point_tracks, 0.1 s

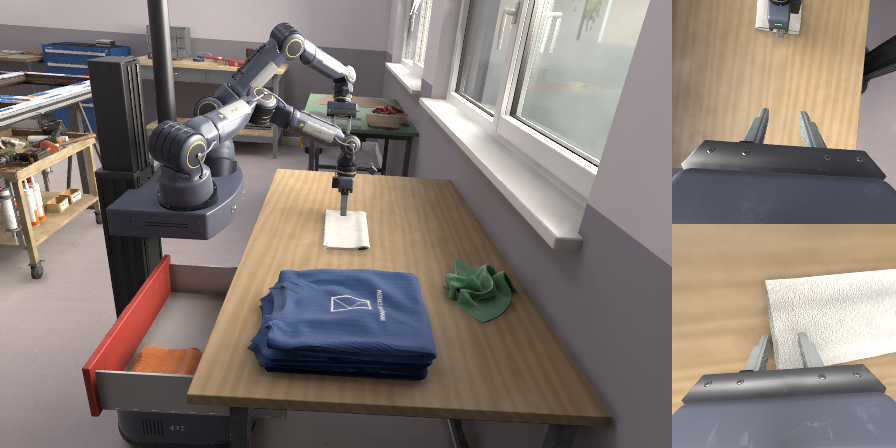R 25 -46 1577, -7 96 27, 0 27 -96, 41. L 16 -334 1743, -6 100 -1, -100 -6 -2, 43. Base. Camera 1421, 7 -91 -41
0: (345.1, 174.6, 1.545)
1: (342.3, 207.3, 1.606)
2: (342.6, 211.7, 1.548)
10: (341.3, 102.5, 1.744)
11: (331.0, 133.7, 1.742)
12: (347.7, 134.8, 1.743)
base: (0.000, 0.000, 0.000)

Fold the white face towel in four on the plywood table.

0: (344.9, 175.1, 1.544)
1: (342.2, 208.2, 1.600)
2: (342.4, 211.8, 1.551)
10: (341.3, 102.4, 1.744)
11: (331.0, 133.7, 1.742)
12: (347.7, 134.8, 1.743)
